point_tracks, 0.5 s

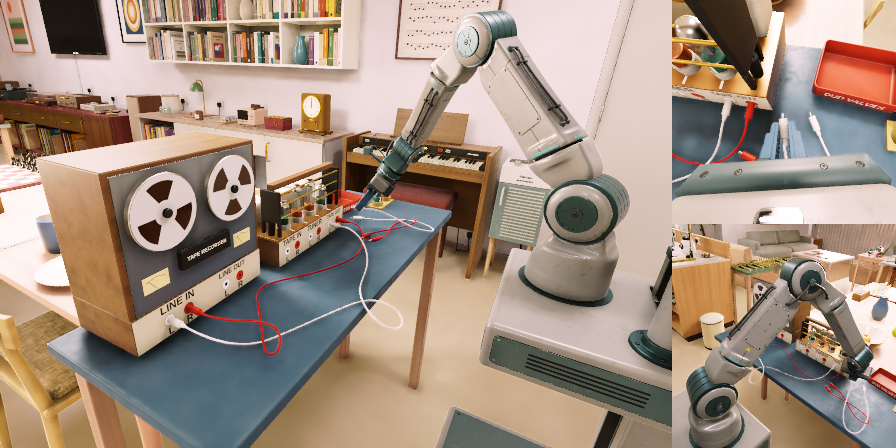R 74 -57 1169, -57 69 44, 27 -36 90, 11. Base. Camera 1264, 3 -92 -38
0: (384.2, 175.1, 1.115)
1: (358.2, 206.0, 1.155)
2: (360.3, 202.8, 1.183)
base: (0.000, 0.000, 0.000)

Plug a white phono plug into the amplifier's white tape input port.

0: (385.9, 179.3, 0.980)
1: (358.1, 211.7, 1.039)
2: (361.2, 209.6, 1.055)
